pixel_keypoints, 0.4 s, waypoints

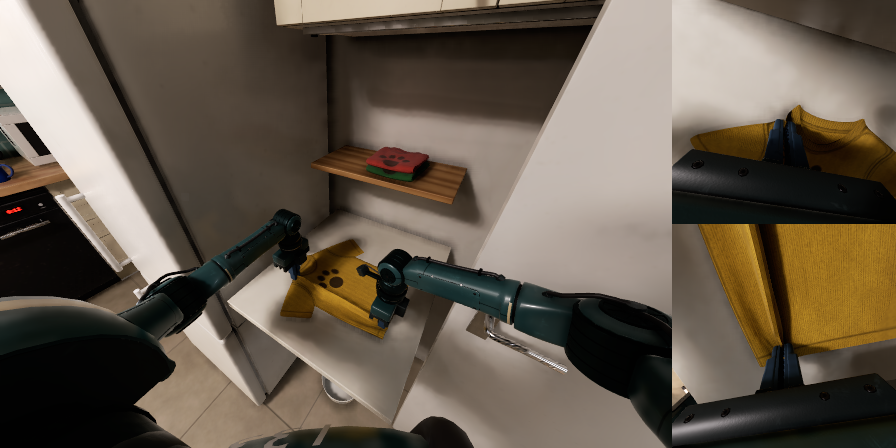R 125 259 602, -1 81 59, 54 -50 68, 4. L -132 164 736, 0 81 59, 53 -50 69, 4. Base. Head 22 36. Camera 1444, 0 -81 -59

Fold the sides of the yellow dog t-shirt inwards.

R554592480546639486549632478 L454523483462561490455571480 B500500500
